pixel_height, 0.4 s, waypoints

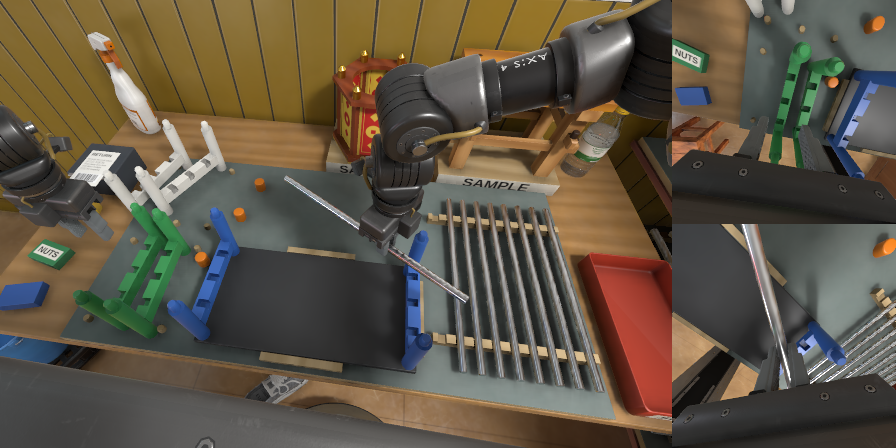R 92 509 317, 3 100 -1, 67 -1 75, 13. L -444 488 332, -1 100 0, 99 1 -14, 43. Base. Head 9 54. Camera 717, 0 81 58, 100 0 0

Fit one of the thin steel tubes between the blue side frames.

R341254153499436500487 L091230229499500499500 B500500500 E498500
